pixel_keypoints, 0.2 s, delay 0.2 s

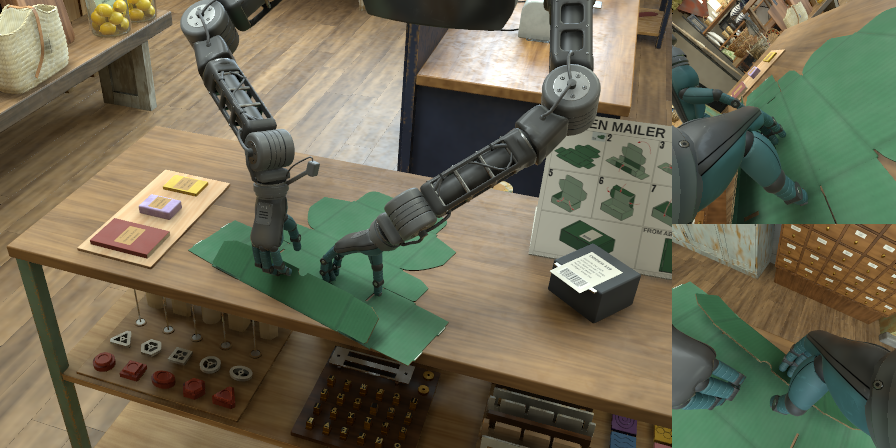R -89 65 1444, 32 59 74, -39 79 -47, 39, tips 15 20 124, 21 75 126, 4 73 124, -13 74 121. L 37 111 1459, -7 86 50, 84 32 -44, 83, tips 18 4 125, 23 -96 126, 4 -92 125, -12 -96 122. Base. Camera 1776, 1 -82 -57

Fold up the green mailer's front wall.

R434501514465533515451574514t500500500i500500499m500504503r500500500 L525513506538602509501577504t497491501i498505500m500498500r500500500 B500500500
